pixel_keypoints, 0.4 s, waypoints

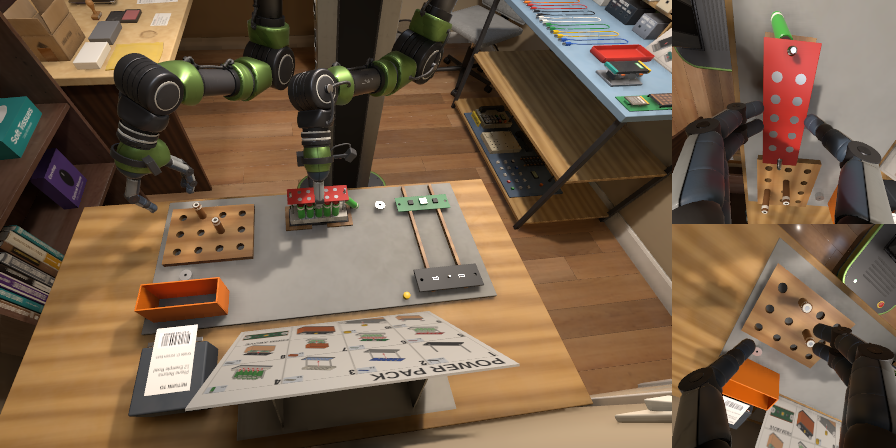R -358 -62 652, -3 55 84, 69 -59 41, 64, tips 0 -41 146, 12 40 147, -12 39 147. L -45 -76 734, -5 53 84, 13 84 -53, 44, tips 0 31 146, 12 -30 147, -12 -30 147. Base. Camera 688, 3 -55 -84

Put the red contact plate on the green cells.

R306394500314473498352439502t500500500i500500500m500500500 L480406517482469520480445509t500495499i500505499m500505499 B500500500
